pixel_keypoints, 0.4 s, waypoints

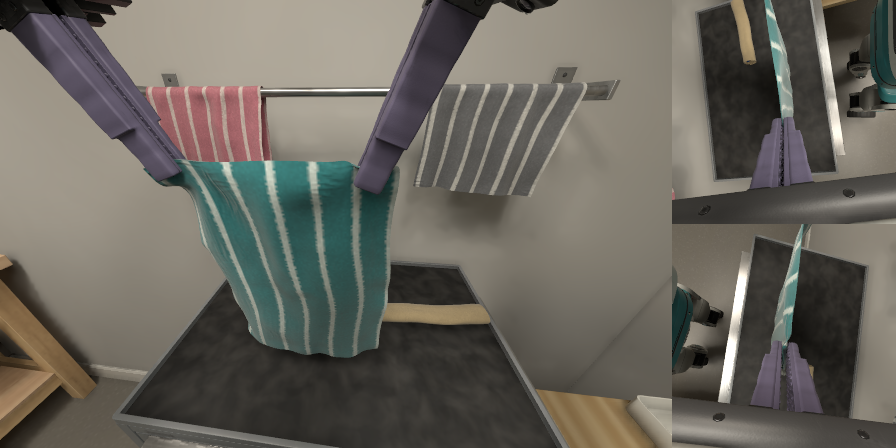R 31 -45 195, -32 72 61, 11 -61 78, 7. L -163 -59 215, 35 76 54, -11 61 -79, 2. Base. Head 15 28. Camera 1399, 0 -88 -47

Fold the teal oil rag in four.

R626142500535430509535413491 L195166500320416491339400508 B500500500
